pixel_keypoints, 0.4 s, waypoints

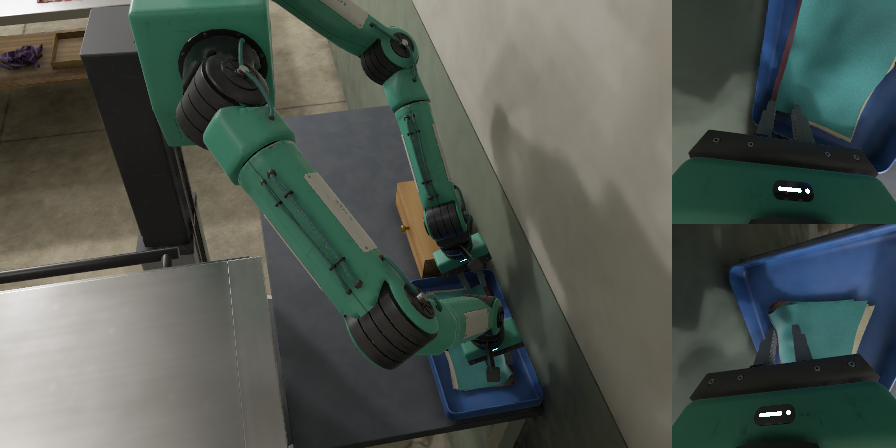R 337 283 1380, 37 56 74, -91 37 17, 24. L 311 134 1505, 41 68 61, -90 42 14, 24. Base. Camera 2126, 0 -66 -75

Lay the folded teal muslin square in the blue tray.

R651657488678688488648705490 L621527491624589492651572490 B500500500
